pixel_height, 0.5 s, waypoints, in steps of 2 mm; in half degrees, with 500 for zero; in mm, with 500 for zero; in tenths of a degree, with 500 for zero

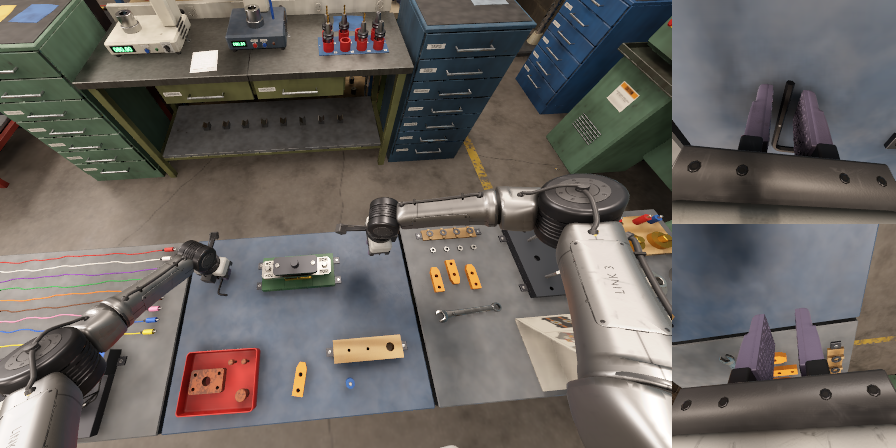R 112 672 277, 0 100 0, -8 0 100, 23. L -386 819 237, 0 100 0, 100 0 -9, 22. Base. Camera 1692, 0 89 46, 100 0 0

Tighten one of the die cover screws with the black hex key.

R373245510500500500500 L221272437500500500478 B500500500
